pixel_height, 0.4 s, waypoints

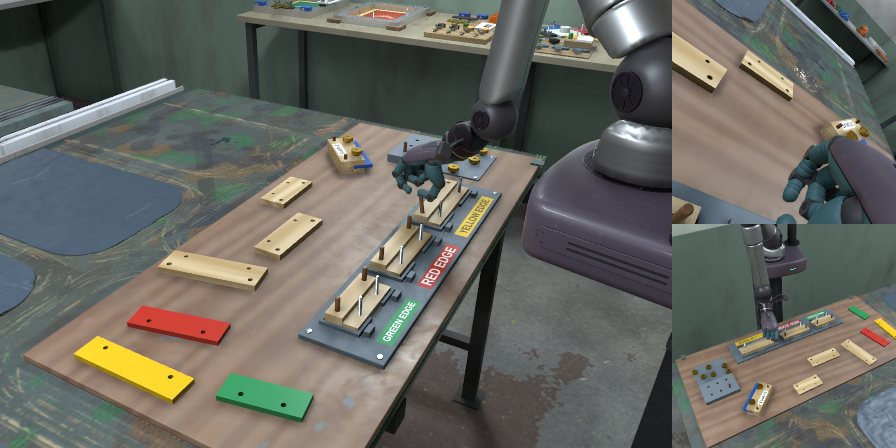R 161 546 1060, -5 99 11, -76 -11 64, 3, tips 17 35 101, 18 64 108, 6 44 74, -10 41 66, -22 39 59. Base. Camera 602, 1 50 87, 100 -1 0

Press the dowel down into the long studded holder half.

R415201047500500500515t501485511i500500500m500500500r500500500l500500500
